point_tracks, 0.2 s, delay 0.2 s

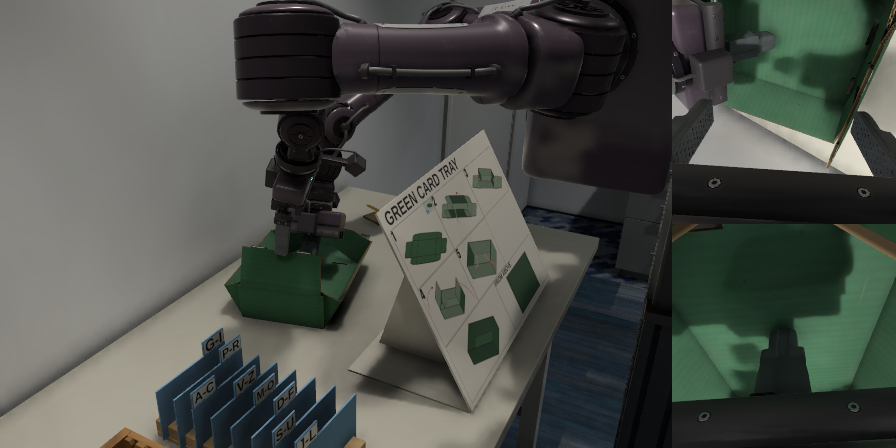R -53 93 1212, -11 99 1, 96 11 -25, 0. L -73 -4 1079, -12 69 71, -21 68 -70, 110. Base. Camera 614, -1 -91 -42
0: (313.6, 208.9, 1.210)
1: (301.0, 273.3, 1.214)
2: (311.4, 274.7, 1.209)
10: (296.5, 165.5, 0.993)
11: (279.8, 249.2, 1.034)
12: (300.4, 194.7, 1.124)
base: (0.000, 0.000, 0.000)

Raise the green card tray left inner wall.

0: (314.1, 213.5, 1.212)
1: (301.8, 277.8, 1.216)
2: (312.2, 279.3, 1.211)
10: (277.0, 160.4, 0.957)
11: (269.8, 249.0, 0.997)
12: (291.6, 192.1, 1.087)
